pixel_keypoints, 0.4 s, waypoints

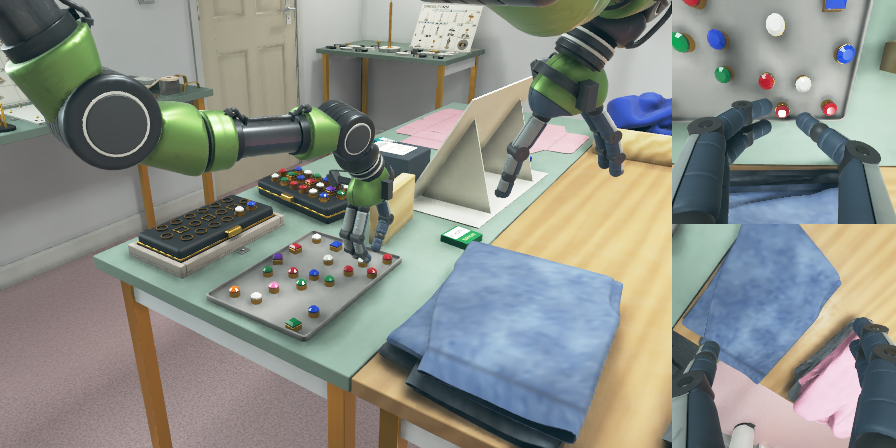R 283 -64 710, 12 82 55, 97 -22 12, 126, tips 0 -75 146, 12 74 147, -12 74 147. L 57 42 969, 0 91 41, 66 -31 69, 23, tips 0 21 145, 12 -20 147, -12 -19 147. Camera 503, -1 -91 -42

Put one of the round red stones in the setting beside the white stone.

R730289500 L535456505543545507525559505t500500501i500500500m500501500
